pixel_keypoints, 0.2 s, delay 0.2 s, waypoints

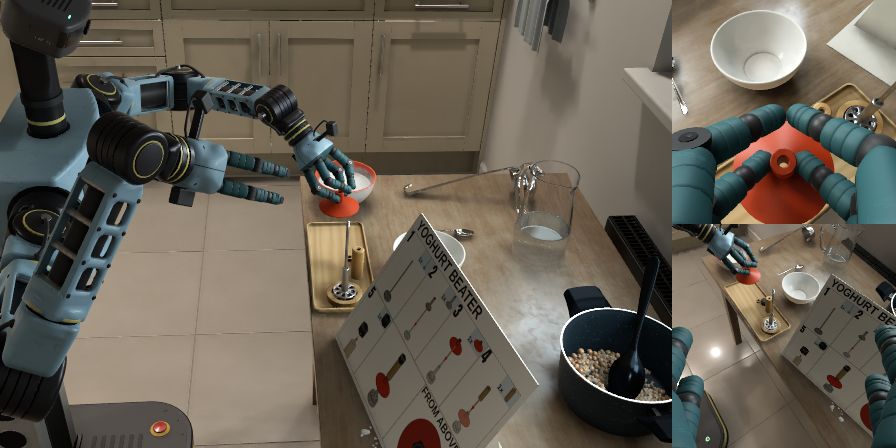R -135 -66 1063, 44 9 89, 87 21 -45, 112, tips 19 -66 131, 19 66 131, -19 66 131, -19 -66 131. L 16 -69 1590, 63 78 7, -51 48 -71, 0, tips 19 9 129, 19 -7 128, -19 -15 131, -19 14 130. Base. Camera 1778, 3 -82 -58

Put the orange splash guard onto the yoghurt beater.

R348406500364414500441440500 L472370454508445455513438455t500500500i500500500m500509497r500492497 B500499500
